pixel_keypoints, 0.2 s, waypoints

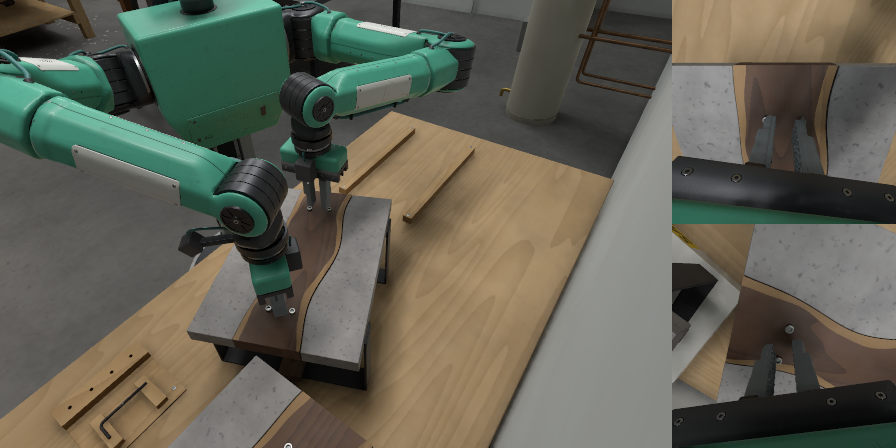R -88 118 631, 5 72 69, -27 -66 70, 19. L -34 -46 797, 5 72 69, 92 24 -31, 19. Base. Camera 1471, -5 -72 -69

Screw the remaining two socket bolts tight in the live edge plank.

R438536494455631496447602495 L484386496499467498480462494 B499501500
